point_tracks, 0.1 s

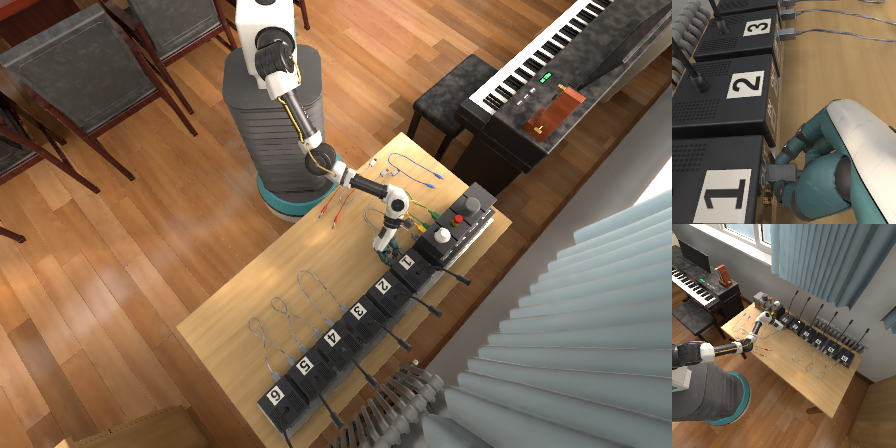R 206 134 1170, 42 76 49, -86 50 -3, 2, tips 7 37 123, 15 62 126, 7 45 62, -11 43 55, -22 42 51. Base. Camera 1199, 0 -35 -94
0: (379.7, 235.3, 1.112)
1: (394.0, 258.2, 1.171)
2: (388.9, 261.2, 1.170)
3: (0.007, 0.037, 0.123)
4: (0.015, 0.062, 0.126)
5: (0.007, 0.045, 0.062)
6: (-0.011, 0.043, 0.055)
7: (-0.022, 0.042, 0.051)
base: (0.000, 0.000, 0.000)

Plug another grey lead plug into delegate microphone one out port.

0: (379.9, 236.2, 1.111)
1: (394.1, 259.2, 1.170)
2: (389.4, 262.0, 1.169)
3: (0.010, 0.043, 0.121)
4: (0.016, 0.054, 0.123)
5: (0.007, 0.045, 0.063)
6: (-0.011, 0.044, 0.055)
